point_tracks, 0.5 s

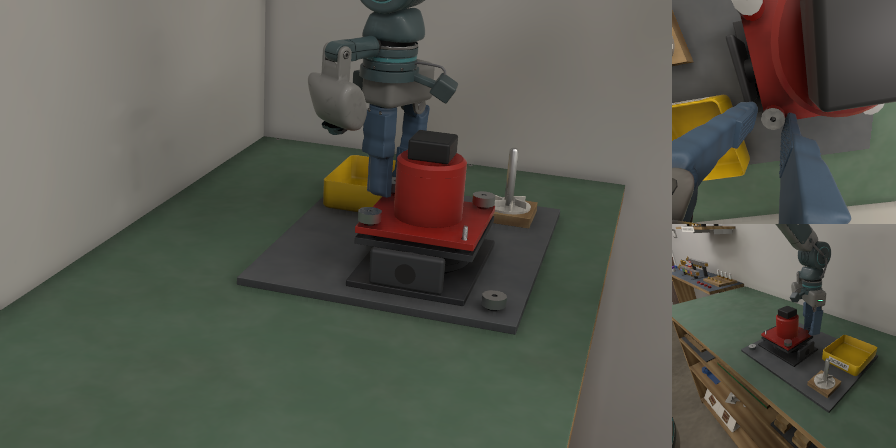R 57 -49 1245, -4 93 36, -70 23 -68, 34. Camera 488, 4 -93 -36
0: (387.5, 87.0, 1.202)
1: (396.2, 178.7, 1.263)
2: (366.5, 187.7, 1.227)

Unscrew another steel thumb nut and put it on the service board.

0: (389.6, 83.5, 1.217)
1: (392.1, 179.5, 1.258)
2: (376.1, 177.8, 1.262)
